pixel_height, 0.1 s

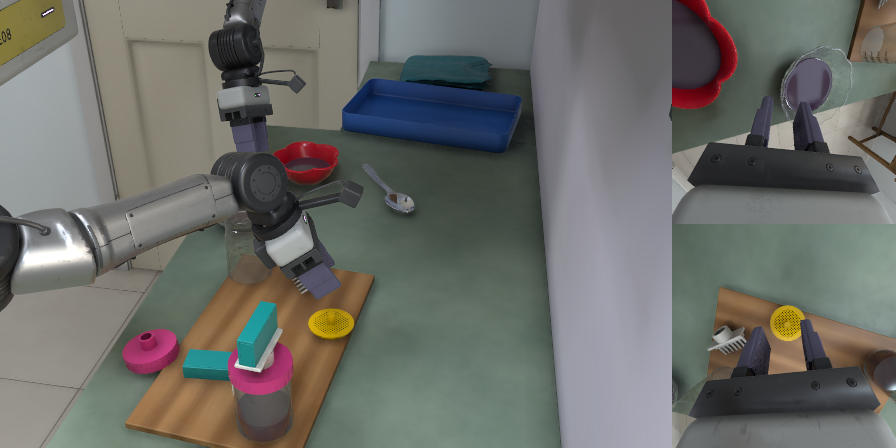R -24 586 822, 50 86 8, 16 0 -99, 40. L -152 582 1207, 15 90 -40, -41 -32 -85, 28. Base. Camera 690, 0 53 85, 100 1 0

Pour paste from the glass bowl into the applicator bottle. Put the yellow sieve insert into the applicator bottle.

R320273104500500500500 L251145108500500500500 B500500500
